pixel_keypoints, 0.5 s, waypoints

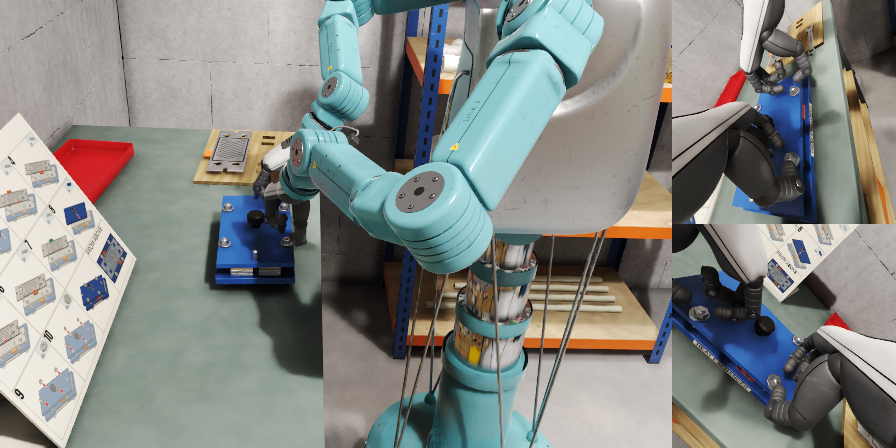R -95 -38 1229, -3 87 48, -99 4 -15, 11, tips 17 28 107, 18 66 108, 6 43 74. L -83 26 1118, -5 88 47, 59 41 -69, 11, tips 18 -29 106, 17 -66 108, 6 -44 74. Base. Camera 635, 5 -87 -49

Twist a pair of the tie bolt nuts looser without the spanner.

R449377500457471494439465507t501499501i500500500m500500500 L450423499449528496449513505t500501501i500500500m500500500 B500500500
